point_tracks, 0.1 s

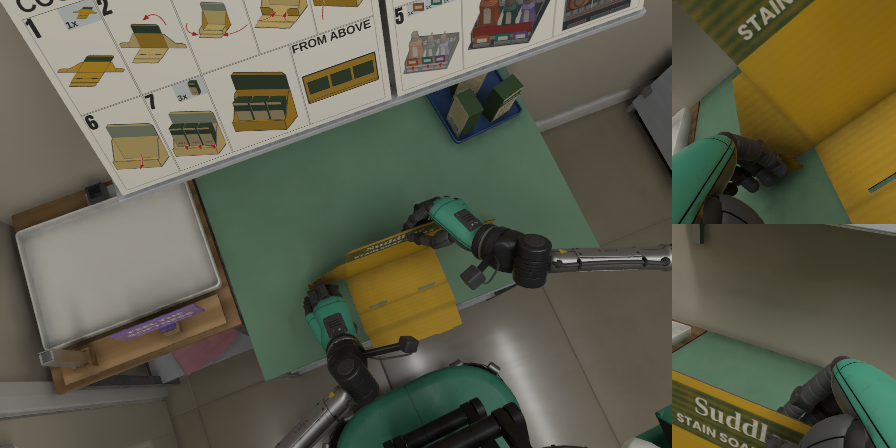R 132 16 1001, -53 27 80, -41 -91 3, 0, tips 16 42 123, 20 53 125, 2 50 123, -12 48 121, -27 49 109. L 2 176 1102, -3 17 98, 37 92 -15, 79, tips 15 0 124, 21 -93 125, 4 -94 125, -12 -95 121, -28 -95 107. Base. Camera 1134, 0 -26 -97
0: (459.4, 213.0, 0.905)
1: (413.0, 237.7, 1.000)
2: (408.2, 227.2, 1.001)
3: (0.016, 0.042, 0.123)
4: (0.020, 0.053, 0.125)
5: (0.002, 0.050, 0.123)
6: (-0.012, 0.048, 0.121)
7: (-0.027, 0.049, 0.109)
10: (338.2, 313.6, 0.984)
11: (345.8, 339.1, 1.095)
12: (326.9, 290.5, 1.109)
13: (0.015, 0.000, 0.124)
14: (0.021, -0.093, 0.125)
15: (0.004, -0.094, 0.125)
16: (-0.012, -0.095, 0.121)
17: (-0.028, -0.095, 0.107)
base: (0.000, 0.000, 0.000)

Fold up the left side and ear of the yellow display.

0: (458.3, 214.2, 0.912)
1: (412.9, 239.0, 1.008)
2: (408.2, 228.6, 1.009)
3: (0.014, 0.073, 0.106)
4: (0.019, 0.030, 0.113)
5: (0.005, 0.040, 0.117)
6: (-0.011, 0.043, 0.119)
10: (333.9, 319.0, 0.966)
11: (341.8, 346.1, 1.075)
12: (324.0, 296.0, 1.092)
13: (0.014, 0.000, 0.125)
14: (0.021, -0.094, 0.125)
15: (0.004, -0.095, 0.125)
16: (-0.013, -0.095, 0.121)
17: (-0.028, -0.095, 0.106)
